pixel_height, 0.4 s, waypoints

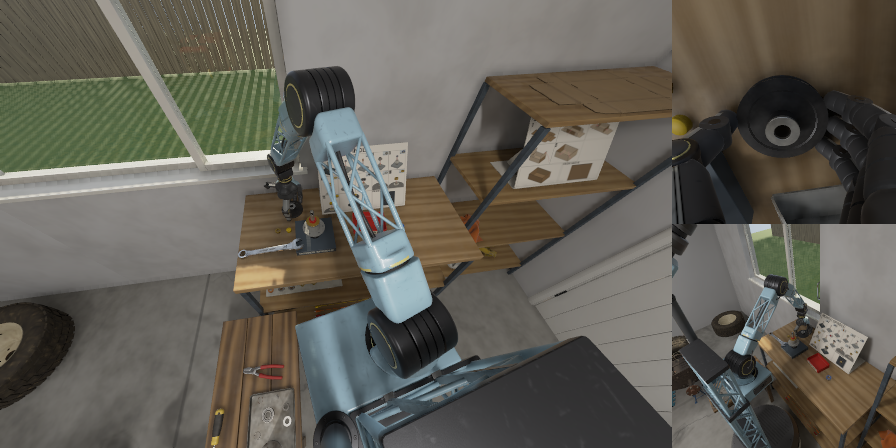R -217 830 730, 0 100 1, 12 -1 99, 100, tips 0 -64 176, 30 52 178, 0 59 178, -30 51 178. Camera 854, 0 80 60, 100 0 0

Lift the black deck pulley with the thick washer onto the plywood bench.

R291203053500500500524t500489499i500522499m500513500r500522499
